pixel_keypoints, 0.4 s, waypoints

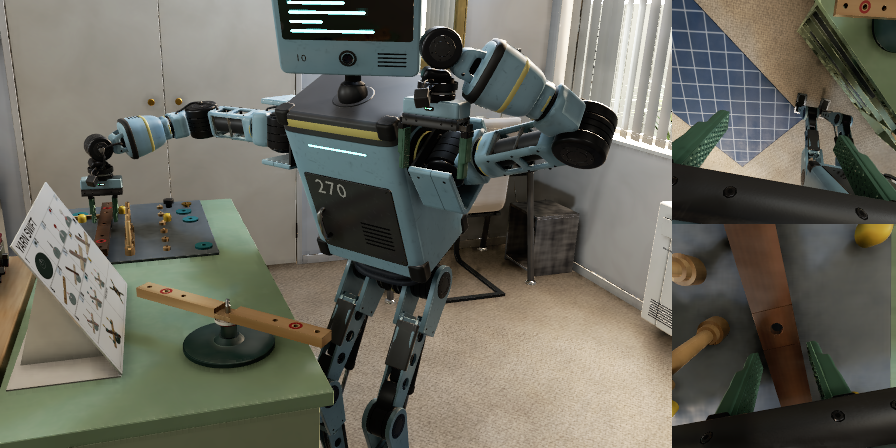R -672 -17 1928, -2 95 31, -96 6 -26, 48. L 174 -104 1198, -2 95 32, -78 -21 59, 110. Base. Camera 643, 1 -95 -31

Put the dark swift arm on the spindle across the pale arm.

R266437502278496501262497504 L599313500 B500500500
